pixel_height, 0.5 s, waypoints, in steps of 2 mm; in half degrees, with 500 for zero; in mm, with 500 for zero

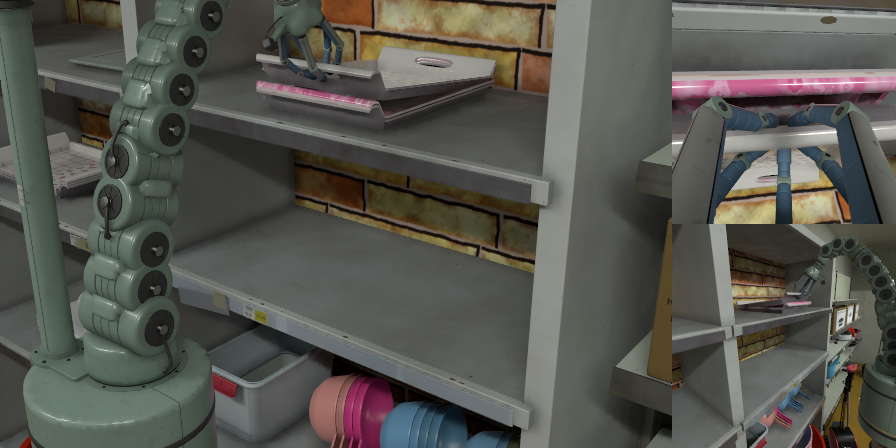R -30 338 1657, 27 79 55, -7 -55 83, 14, tips 0 -19 192, 16 -5 192, 8 11 192, -5 6 190, -13 -4 191. Camera 2009, 0 37 93, 100 1 0

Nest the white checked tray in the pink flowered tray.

R319069836496504497573t500458497i536488499m520528499r476532501l467490500
